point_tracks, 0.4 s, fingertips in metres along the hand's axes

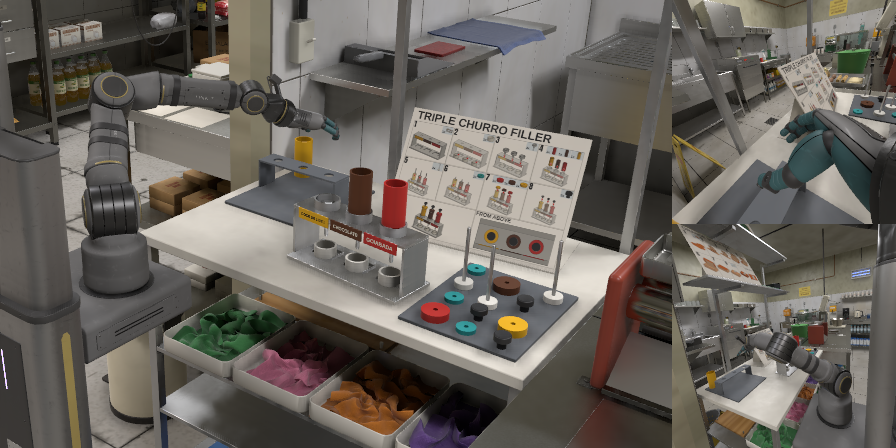R -35 -222 2178, 28 29 92, 92 19 -34, 58, tips 13 4 104, 18 75 105, 3 75 105. Base. Camera 890, 3 -91 -41
0: (305.0, 110.3, 2.068)
1: (305.4, 127.9, 2.191)
2: (335.5, 132.9, 2.165)
3 thumb: (0.013, 0.004, 0.104)
4 index: (0.018, 0.075, 0.105)
5 middle: (0.003, 0.075, 0.105)
base: (0.000, 0.000, 0.000)

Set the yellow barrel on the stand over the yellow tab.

0: (303.9, 106.5, 2.185)
1: (294.4, 125.2, 2.304)
2: (325.0, 127.9, 2.294)
3 thumb: (0.013, 0.003, 0.104)
5 middle: (0.003, 0.074, 0.105)
